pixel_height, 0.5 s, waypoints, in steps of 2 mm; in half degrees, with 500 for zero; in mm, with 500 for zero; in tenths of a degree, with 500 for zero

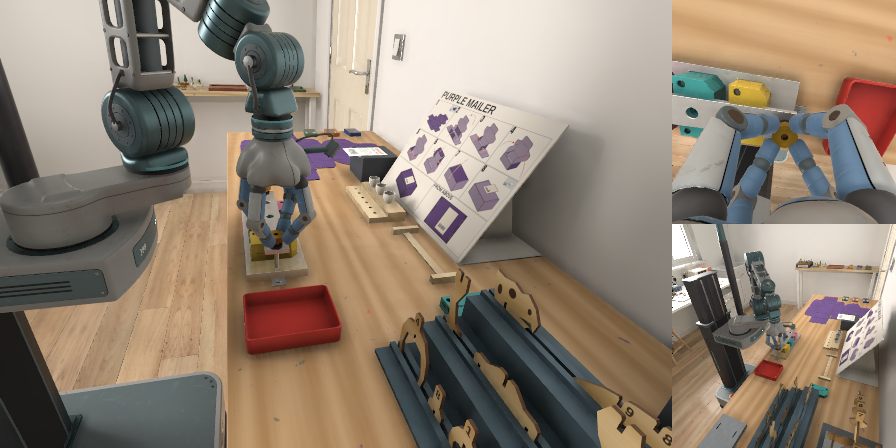R -85 300 544, 0 100 0, -36 0 -93, 23, tips 0 -20 157, 21 0 156, 0 22 157, -21 0 157. Base. Camera 1186, 2 46 89, 100 -5 0

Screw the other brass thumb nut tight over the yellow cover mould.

R276232442500631500485t500509496i487500494m501486493r513500494 B500500500
